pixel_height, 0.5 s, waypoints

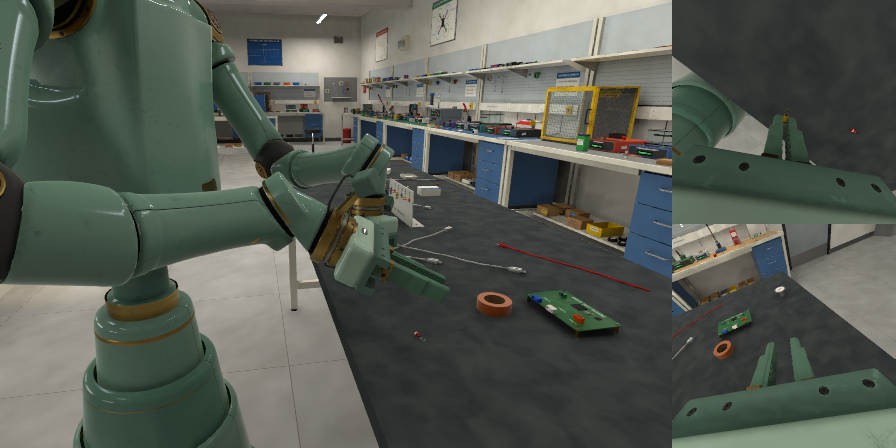R 119 218 464, 90 43 -7, -9 3 -100, 20. L 43 309 679, -5 99 -12, 70 -5 -71, 6. Base. Camera 354, 0 29 96, 100 0 0

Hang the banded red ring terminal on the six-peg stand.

R428289104544526556500 L380239094509538437494
